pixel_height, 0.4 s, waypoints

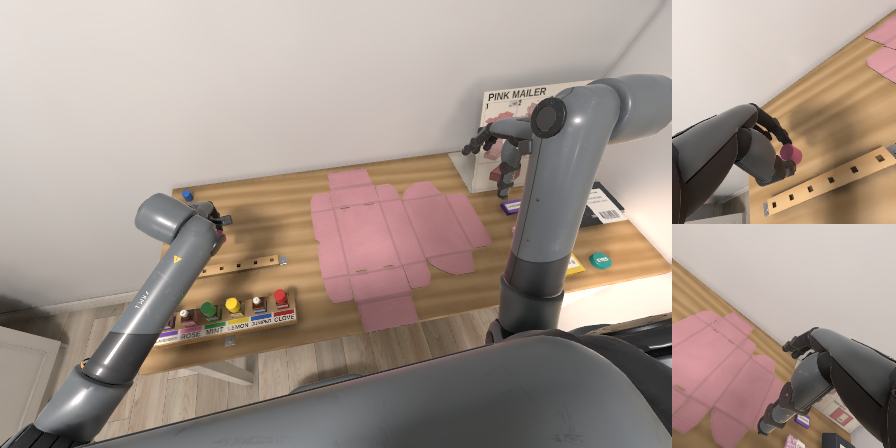R 291 390 387, 0 100 0, -21 0 98, 96, tips 17 -13 122, 29 106 123, 6 107 125, -18 107 121. L -297 591 362, 2 100 -7, 28 -7 -96, 9, tips 16 -29 123, 25 -64 125, 6 -45 63, -13 -42 57. Base. Camera 711, 0 83 55, 100 0 0

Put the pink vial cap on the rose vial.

R486168322500500500500 L189280120500497500491t503483495i499517494m500500500r500501501 B500500500
